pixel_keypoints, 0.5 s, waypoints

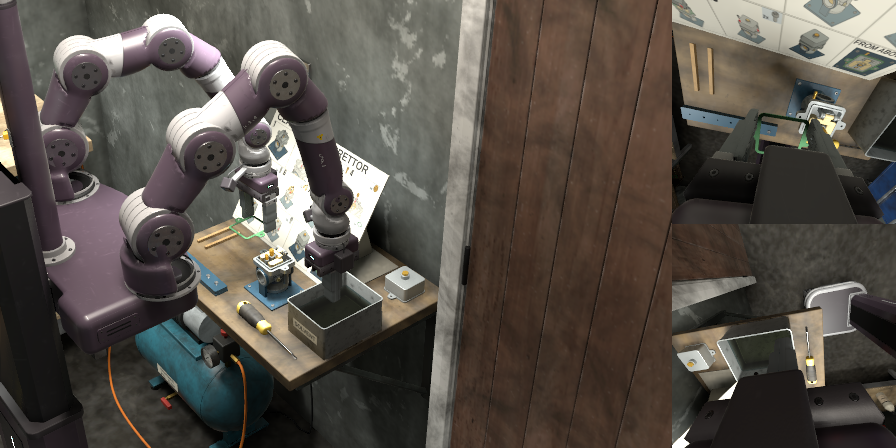R -7 134 1748, 0 83 55, -78 35 -52, 0. L -172 -11 2018, 0 83 56, 67 41 -62, 68. Base. Camera 1255, 0 -83 -55

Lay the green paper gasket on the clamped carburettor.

R495526500499599500491605500 L445449482457531483435506483 B500500500
